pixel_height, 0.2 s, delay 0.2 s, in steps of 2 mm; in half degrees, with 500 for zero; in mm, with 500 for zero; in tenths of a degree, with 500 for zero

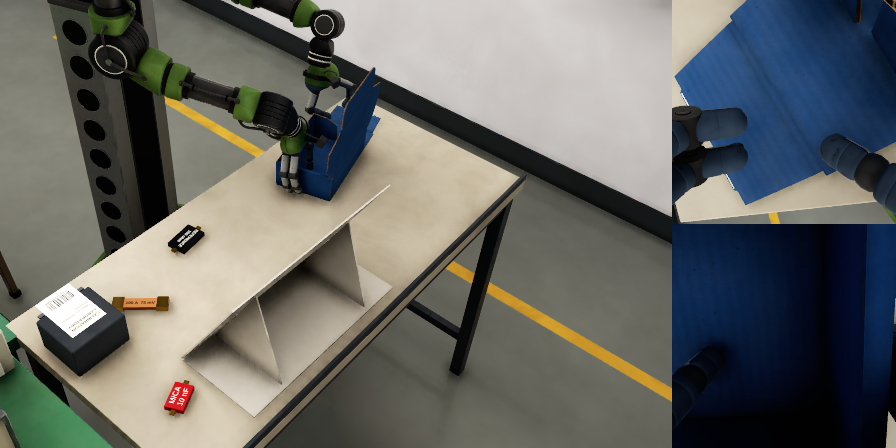R -19 1192 1403, 17 98 -6, -37 1 -93, 75, tips 0 -46 146, 12 46 147, -12 46 147. L 70 1178 1644, 43 89 -12, -82 34 -46, 40, tips 0 29 129, 12 -28 131, -12 -28 131. Base. Camera 2012, 4 69 72, 100 -5 0

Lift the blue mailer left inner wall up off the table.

R298179403499500502485t500502500i500500500m500493501 L346109416501476531501t500500500i500500500m500500500 B500500500
